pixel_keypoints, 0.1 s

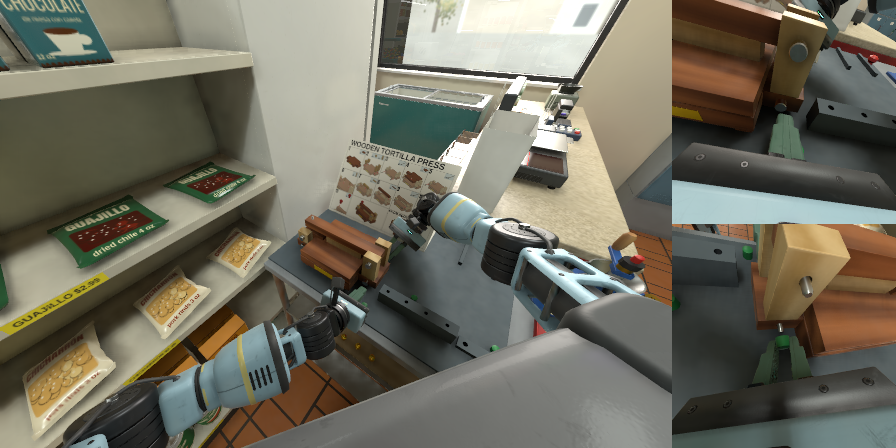R 165 102 738, -64 74 21, -73 -67 12, 17. L 72 192 634, 54 -17 82, 80 38 -45, 0. Base. Head -17 41. Camera 1421, 0 -75 -66

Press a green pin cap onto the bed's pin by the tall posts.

R575505500551547501547541499 L502630507 B500500500
